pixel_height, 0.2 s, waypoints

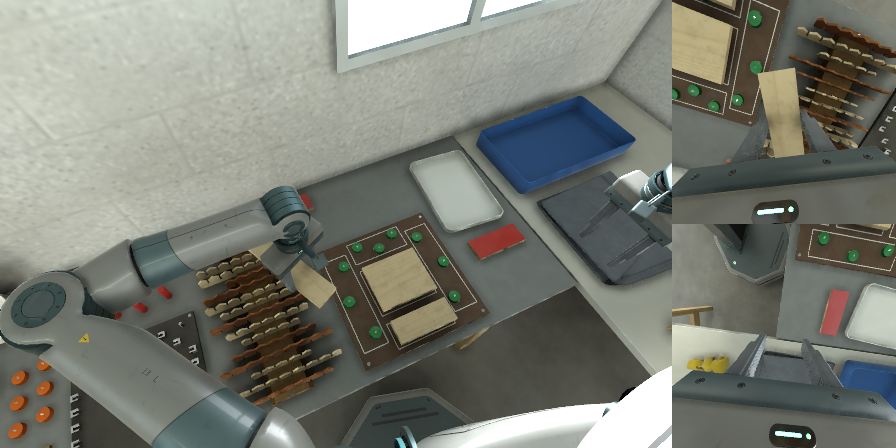R 534 662 351, 0 100 0, -40 0 92, 66. L -103 748 331, -1 100 0, -64 -1 -77, 57. Base. Camera 880, -2 85 53, 100 3 0

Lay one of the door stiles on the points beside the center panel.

R601245218500500500500 L333283132500522499487 B500500500
